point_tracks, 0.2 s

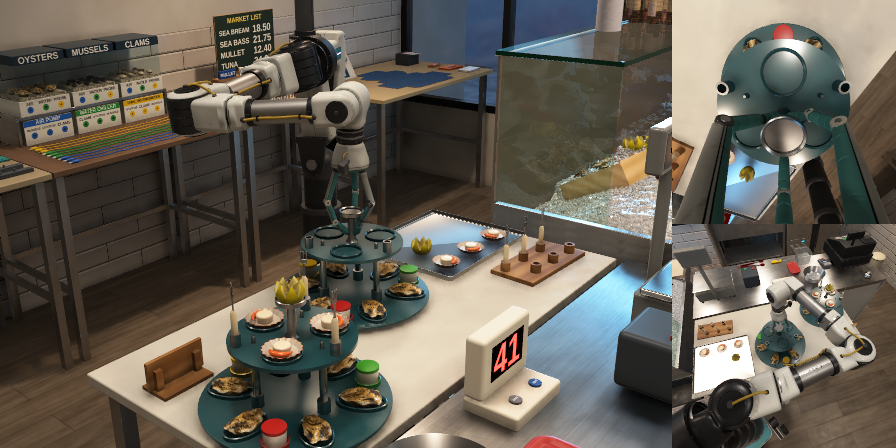R 35 12 1786, 2 93 36, -75 -22 62, 12, tips 0 -12 199, 10 6 199, -12 7 199. Base. Camera 820, -2 -93 -36
0: (349.7, 177.3, 1.743)
1: (355.8, 229.7, 1.776)
2: (345.1, 226.5, 1.796)
3: (0.000, -0.012, 0.199)
4: (0.010, 0.006, 0.199)
5: (-0.012, 0.007, 0.199)
base: (0.000, 0.000, 0.000)

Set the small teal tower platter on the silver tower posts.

0: (349.5, 176.2, 1.742)
1: (357.6, 229.3, 1.771)
2: (343.1, 225.0, 1.798)
3: (-0.001, 0.009, 0.191)
4: (-0.019, -0.009, 0.184)
5: (0.019, -0.012, 0.183)
